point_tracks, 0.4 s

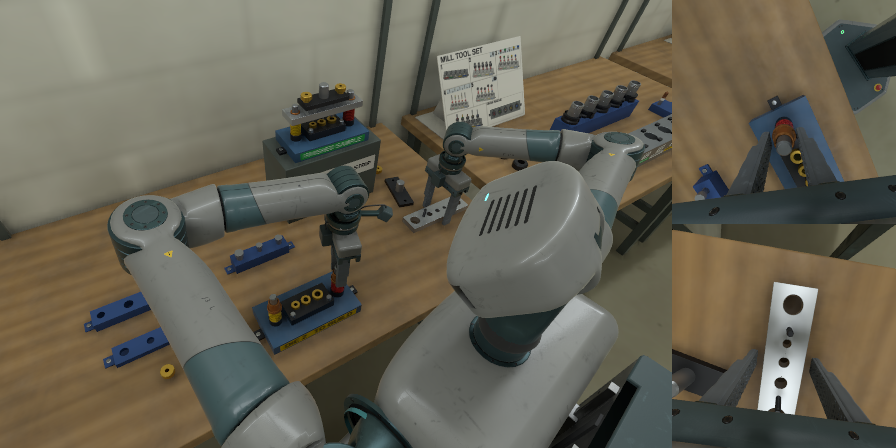R 303 -38 1228, -4 69 72, 52 63 -58, 78. L 6 115 940, -4 69 72, 23 71 -66, 38. Base. Camera 862, 5 -69 -72
0: (444.8, 179.9, 1.141)
1: (425.0, 200.8, 1.256)
2: (446.4, 220.6, 1.199)
10: (340.5, 238.2, 0.853)
11: (340.7, 282.7, 0.921)
12: (334.8, 262.8, 0.959)
base: (0.000, 0.000, 0.000)

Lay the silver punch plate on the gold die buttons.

0: (444.8, 180.3, 1.141)
1: (429.2, 205.0, 1.244)
2: (441.8, 216.8, 1.211)
